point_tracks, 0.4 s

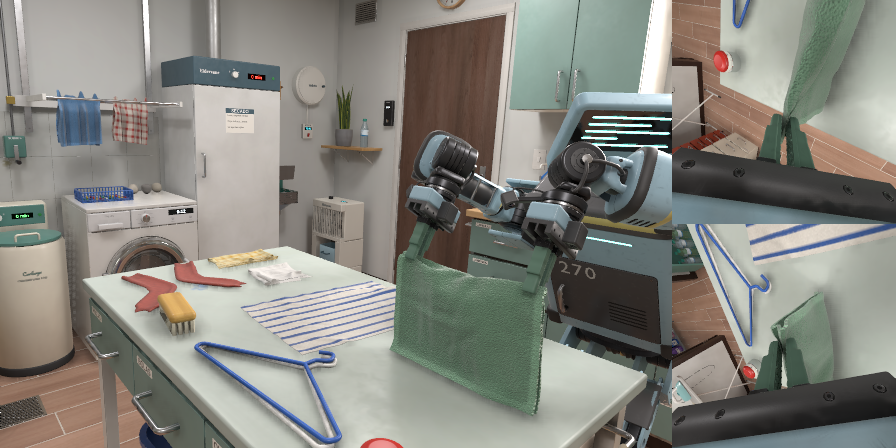R 150 60 927, -40 90 -14, 65 39 66, 8. L 305 99 748, -39 91 -16, 65 40 65, 8. Base. Camera 1300, 3 -98 -20
0: (436.8, 198.0, 0.944)
1: (409.5, 251.6, 0.918)
2: (417.3, 256.6, 0.936)
10: (557.3, 216.6, 0.767)
11: (535.8, 289.5, 0.757)
12: (528.8, 283.8, 0.739)
base: (0.000, 0.000, 0.000)

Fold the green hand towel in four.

0: (446.1, 209.7, 0.969)
1: (418.0, 260.6, 0.939)
2: (425.3, 266.1, 0.957)
10: (564.5, 231.0, 0.791)
11: (542.2, 300.9, 0.778)
12: (535.7, 294.7, 0.759)
